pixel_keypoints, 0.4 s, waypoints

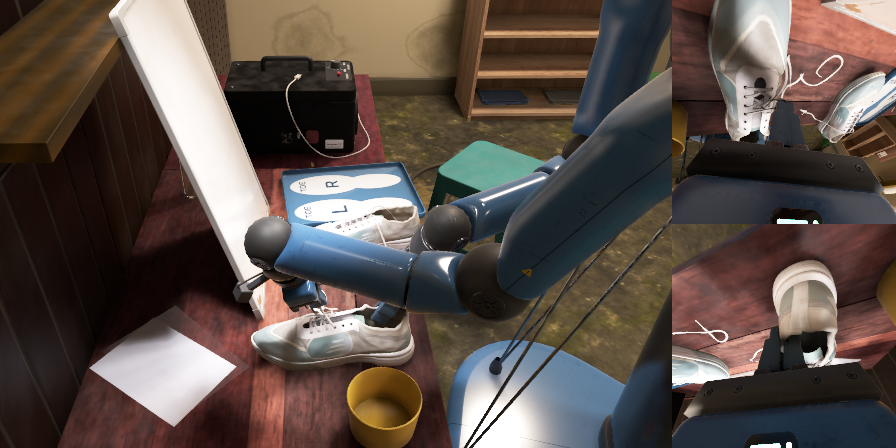R 81 162 1068, -43 70 58, -13 58 -80, 8. L -33 133 1041, 28 48 83, -17 -83 53, 0. Base. Camera 825, 1 -80 -60

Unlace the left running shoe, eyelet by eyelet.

R577570503544628499543640505 L456567502477601502479616502 B500500500
